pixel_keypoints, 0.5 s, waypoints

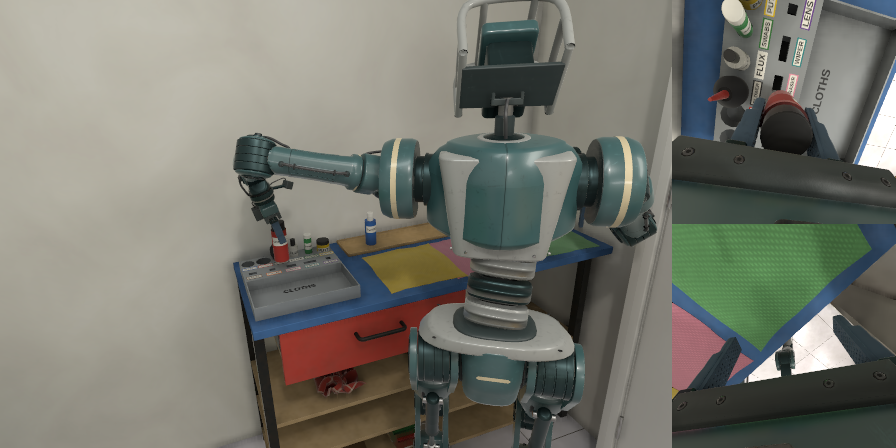R 707 -6 1452, 6 93 37, 96 4 -27, 110. L -167 36 1371, 31 85 43, 31 33 -89, 45. Base. Camera 685, -6 -93 -37

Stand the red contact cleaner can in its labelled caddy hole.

R726442500699495500744497500 L406464533423519535420510529 B500500500
